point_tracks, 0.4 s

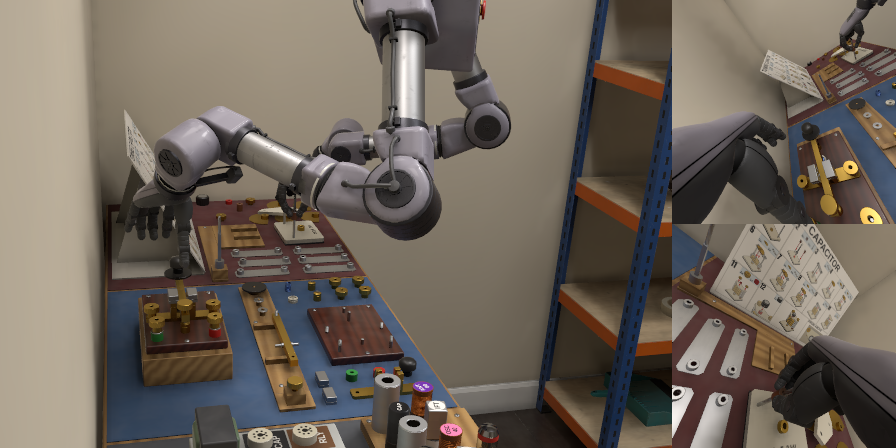R -97 -29 1935, -8 88 48, -98 -15 12, 7, tips 15 36 123, 21 56 124, 5 58 125, -12 43 56, -28 41 50. L -268 35 1355, -7 92 38, 50 37 -79, 96, tips 15 12 123, 26 -105 124, 5 -106 125, -16 -106 122, -40 -102 103. Base. Camera 721, 5 -94 -34
0: (296.3, 163.7, 1.878)
1: (299.1, 211.4, 1.933)
2: (287.9, 209.7, 1.937)
3: (0.015, 0.036, 0.123)
4: (0.021, 0.056, 0.124)
5: (0.005, 0.058, 0.125)
6: (-0.012, 0.043, 0.056)
7: (-0.028, 0.041, 0.050)
10: (170.4, 175.3, 1.309)
11: (183.2, 258.9, 1.310)
12: (158.7, 231.3, 1.401)
13: (0.015, 0.012, 0.123)
14: (0.026, -0.105, 0.124)
15: (0.005, -0.106, 0.125)
16: (-0.016, -0.106, 0.122)
17: (-0.040, -0.102, 0.103)
base: (0.000, 0.000, 0.000)

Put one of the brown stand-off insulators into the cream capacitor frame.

0: (295.8, 180.5, 1.891)
1: (297.1, 227.2, 1.947)
2: (288.8, 225.9, 1.950)
3: (0.017, 0.057, 0.114)
4: (0.020, 0.045, 0.120)
5: (0.005, 0.047, 0.119)
7: (-0.028, 0.040, 0.051)
10: (170.3, 175.4, 1.309)
11: (183.0, 259.0, 1.310)
12: (158.6, 231.3, 1.401)
